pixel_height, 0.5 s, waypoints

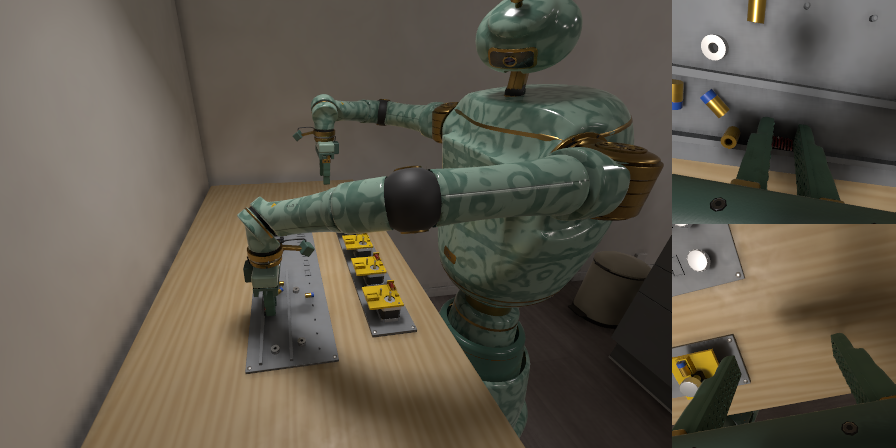R -33 349 1003, 1 100 0, -17 0 99, 78. L -135 481 525, 0 100 0, 10 0 -99, 19. Base. Camera 495, 1 47 88, 100 -1 0

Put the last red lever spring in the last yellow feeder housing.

R324175147 L270296038500500500490 B500500500
